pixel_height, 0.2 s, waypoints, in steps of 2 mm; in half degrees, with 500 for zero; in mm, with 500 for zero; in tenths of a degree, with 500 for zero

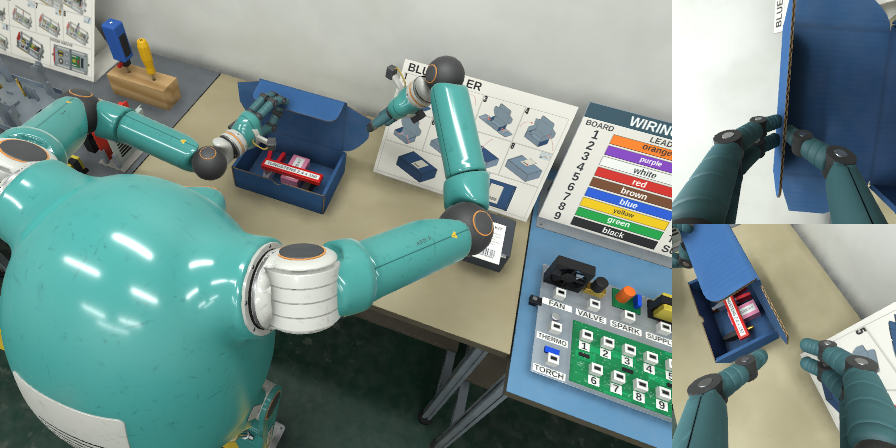R 140 720 830, -40 84 38, 71 2 71, 35, tips 0 -27 145, 12 25 146, -12 26 146. L -93 716 871, 57 -2 82, 2 100 0, 0, tips 0 6 144, 12 -9 148, -12 -10 146. Base. Camera 1734, 4 80 59, 100 -5 0

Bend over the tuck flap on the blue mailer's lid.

R378121507500500500501t500500500i500500500m500500500 L278098519488500505500t500483490i500513494m500514494 B500500500
